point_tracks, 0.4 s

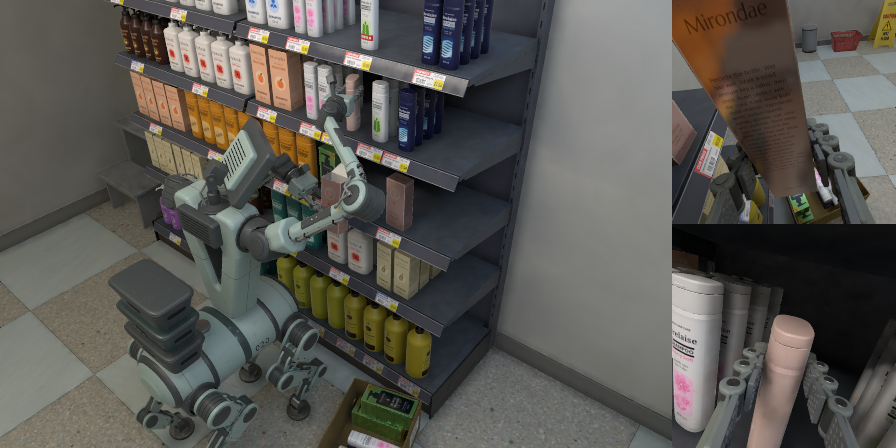R 51 -417 1775, 32 -50 80, 95 14 -29, 37. L -11 -32 1758, 69 66 -28, -63 38 -67, 43. Camera 1856, -4 -82 -58
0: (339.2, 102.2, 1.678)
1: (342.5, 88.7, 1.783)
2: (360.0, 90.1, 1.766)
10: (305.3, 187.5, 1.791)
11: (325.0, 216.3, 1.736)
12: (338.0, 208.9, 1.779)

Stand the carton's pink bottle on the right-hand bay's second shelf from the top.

0: (339.2, 102.2, 1.678)
1: (338.9, 88.4, 1.786)
2: (363.7, 90.4, 1.763)
10: (305.3, 187.5, 1.791)
11: (325.9, 215.8, 1.739)
12: (337.1, 209.4, 1.776)
